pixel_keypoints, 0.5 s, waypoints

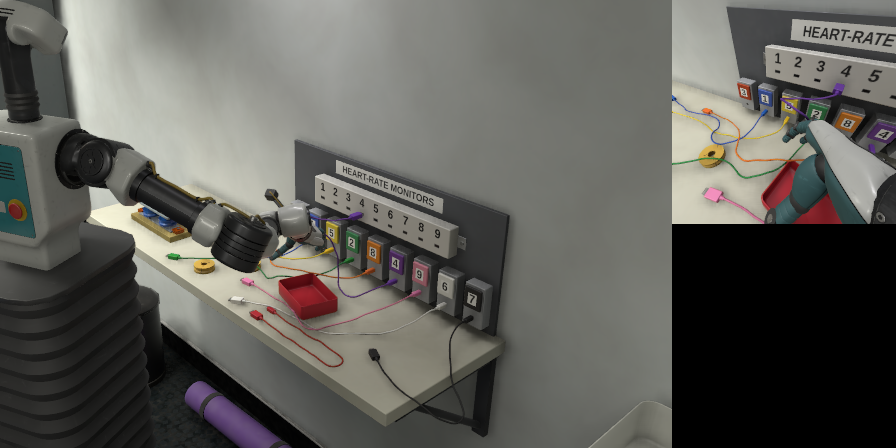R -112 68 1912, -39 62 68, 67 -32 67, 96, tips 15 -36 106, 22 95 123, 4 135 113, -13 114 119, -30 108 100. Base. Camera 1829, 1 -91 -41

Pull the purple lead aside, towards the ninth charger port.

R472493496440547496471525496t499500500i499486502m500506498r500500500l500500500 B500500500
